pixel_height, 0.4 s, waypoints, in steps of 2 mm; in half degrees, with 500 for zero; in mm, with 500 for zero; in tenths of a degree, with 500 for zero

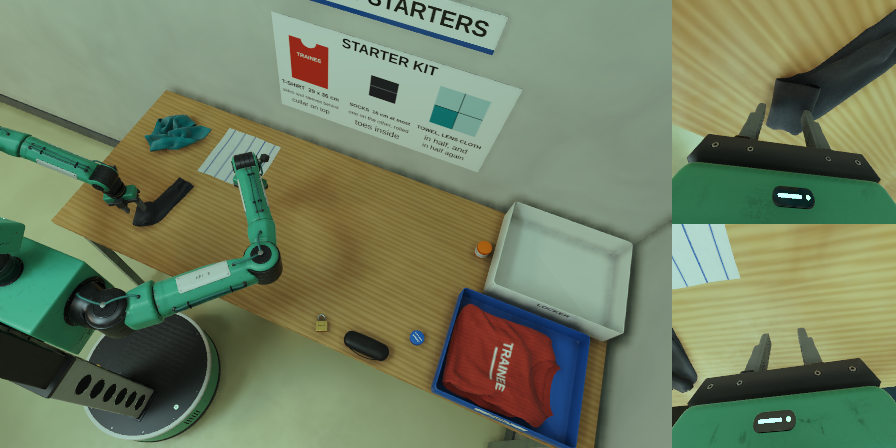R -266 1336 839, -1 100 1, 92 1 -39, 40. L -733 1426 838, 12 99 1, 98 -12 14, 53. Base. Camera 2303, 2 88 48, 100 -3 0

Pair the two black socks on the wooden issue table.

R253197484 L136212424501500495499 B500500500
